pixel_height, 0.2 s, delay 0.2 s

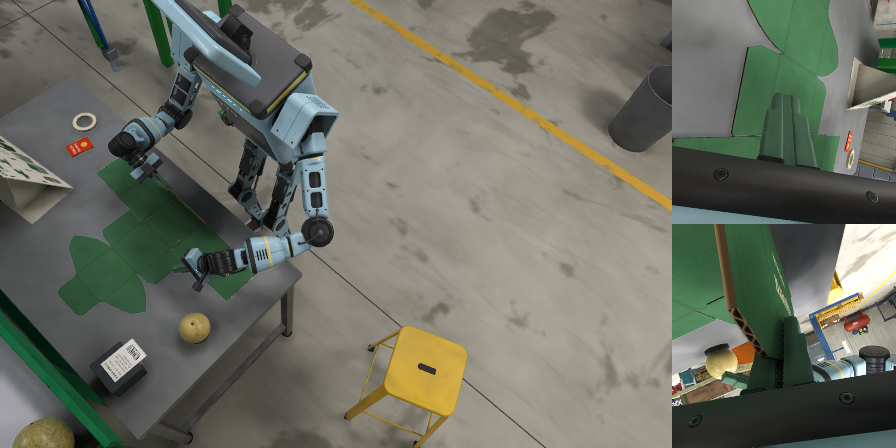R -474 1526 925, 67 60 -43, 66 -22 72, 3. L -395 1530 614, -83 55 8, -47 -77 43, 0. Base. Camera 1647, 8 88 47, 100 -9 0

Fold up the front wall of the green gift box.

R154202084524500478511 L176268116500500500500 B500500500
